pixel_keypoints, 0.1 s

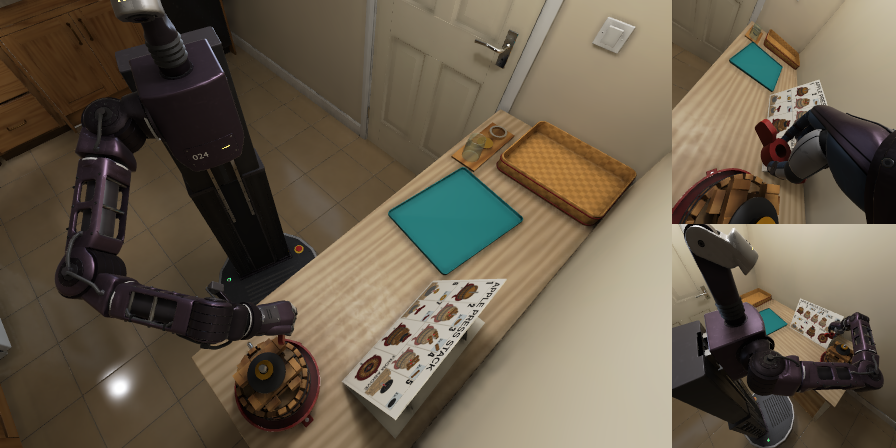R -115 210 750, 3 53 85, 93 -32 17, 16, tips 12 19 104, 12 59 105, 5 38 52, -8 36 47, -19 35 43. Base. Camera 1066, -2 -53 -85

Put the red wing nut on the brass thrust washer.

R425641472431669478442663474t503522493i503480493m500500501r500499501l500500500 B500500500
